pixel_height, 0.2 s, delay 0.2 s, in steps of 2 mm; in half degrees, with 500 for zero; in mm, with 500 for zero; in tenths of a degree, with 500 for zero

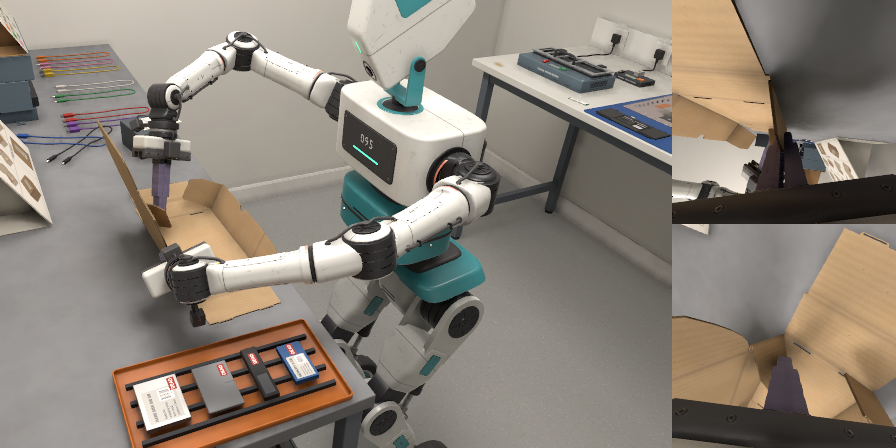R -348 783 1236, 0 88 -48, 63 37 68, 0. L -285 771 1044, -37 42 83, -83 25 -50, 3. Base. Camera 1708, 4 54 84, 100 -8 0

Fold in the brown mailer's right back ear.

R161188468507523480500 L166256468499500501497 B500500500
